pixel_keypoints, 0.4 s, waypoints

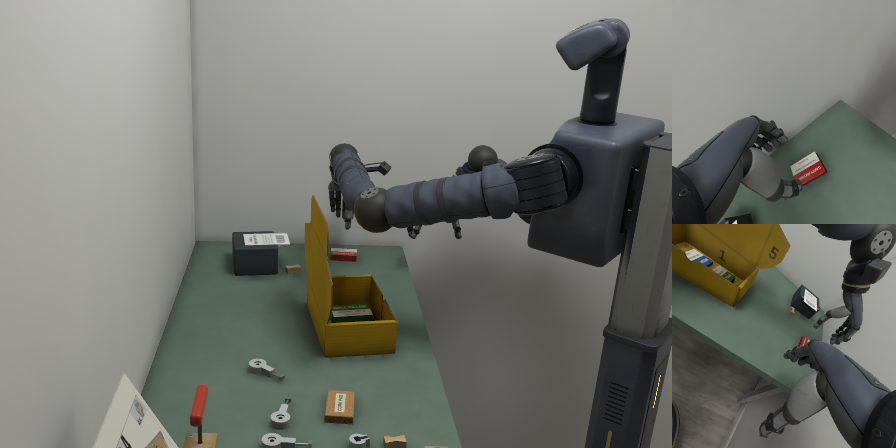R 253 25 1999, -4 94 35, -100 -3 -3, 96, tips 15 -12 123, 21 102 125, 4 106 126, -12 106 121, -28 102 103. L 32 -13 2079, -4 94 34, -4 34 -94, 59, tips 15 -10 124, 22 -84 125, 5 -83 125, -13 -84 122, -28 -86 109. Base. Camera 1678, 4 -94 -35

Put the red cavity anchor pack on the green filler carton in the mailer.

R601446500t500500501i501503499m500500500r500500500l500500500 L513438504510511502511493506t500500500i500501500m500501501r500501500 B500500500
